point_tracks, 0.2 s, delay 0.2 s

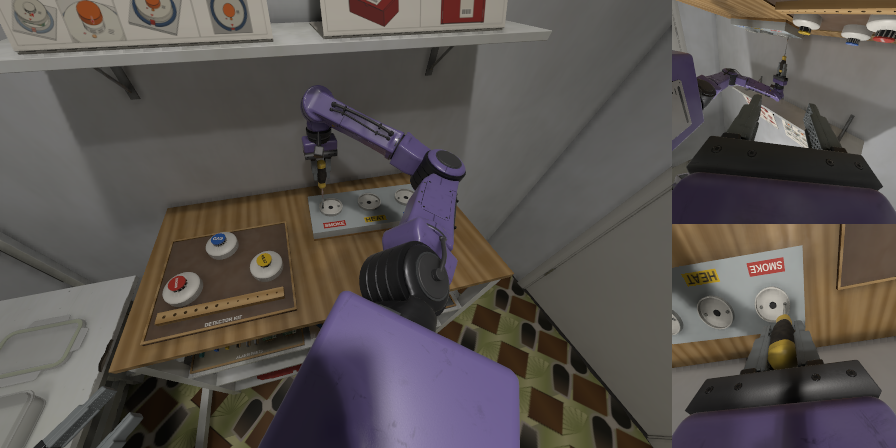R -47 -160 719, 0 65 76, -97 18 -15, 30. L -344 290 350, 46 -63 62, -89 -34 30, 60. Base. Head -62 49. Camera 648, 0 -66 -76
0: (318.2, 137.9, 0.628)
1: (328.0, 172.0, 0.723)
2: (312.7, 174.2, 0.715)
10: (9.3, 521.3, 0.275)
11: (99.7, 393.9, 0.362)
12: (130.1, 424.6, 0.337)
base: (0.000, 0.000, 0.000)
head: (-1.091, 0.856)

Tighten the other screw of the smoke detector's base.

0: (319.4, 137.1, 0.630)
1: (324.0, 169.0, 0.733)
2: (318.5, 175.9, 0.708)
10: (9.1, 521.7, 0.274)
11: (99.5, 394.2, 0.362)
12: (129.9, 424.9, 0.337)
